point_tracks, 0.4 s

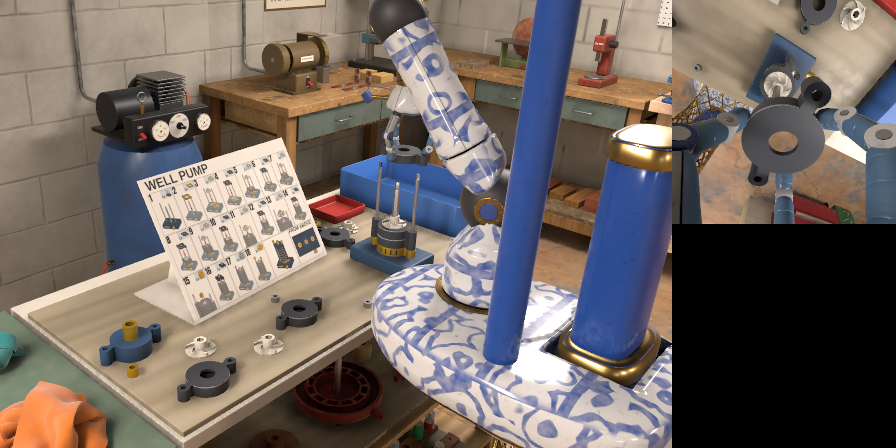R 152 -164 1517, -5 92 39, 66 -27 70, 67, tips 0 -43 146, 35 20 146, -36 21 146. Base. Camera 737, 4 -92 -40
0: (407.5, 96.6, 1.469)
1: (391.0, 153.7, 1.486)
2: (414.2, 146.1, 1.547)
3: (0.000, -0.043, 0.146)
4: (0.035, 0.020, 0.146)
5: (-0.036, 0.021, 0.146)
base: (0.000, 0.000, 0.000)

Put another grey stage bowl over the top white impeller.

0: (405.6, 100.0, 1.467)
1: (391.1, 156.5, 1.489)
2: (410.5, 150.1, 1.540)
3: (0.000, -0.028, 0.142)
4: (0.018, 0.010, 0.141)
5: (-0.018, 0.008, 0.141)
